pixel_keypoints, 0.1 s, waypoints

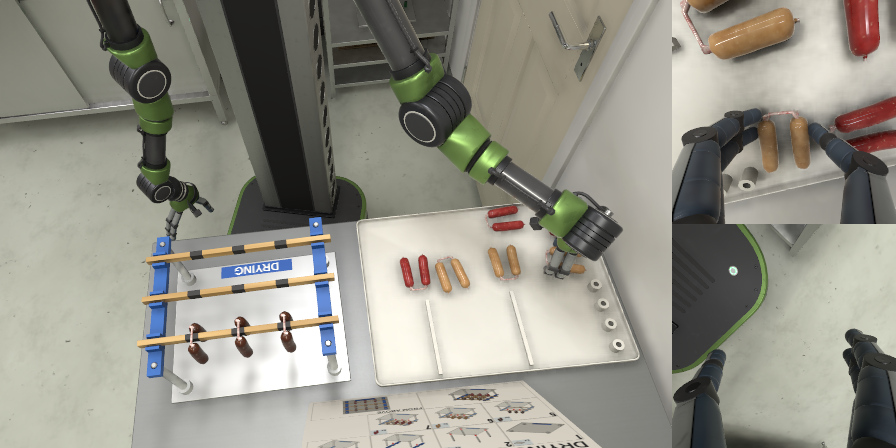R -450 -8 1582, -6 60 80, -70 55 -46, 126, tips 0 -75 146, 12 74 147, -12 74 147. L 476 69 1103, 6 50 86, 34 -82 46, 51, tips 0 35 146, 12 -32 147, -12 -35 147. Base. Camera 1820, -6 -50 -87

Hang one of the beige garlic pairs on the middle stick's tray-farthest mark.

R348458500374476500335514500t500500500i500500500m500500500 L739501487721523487718561490t500500500i500499500m500501500 B500500500
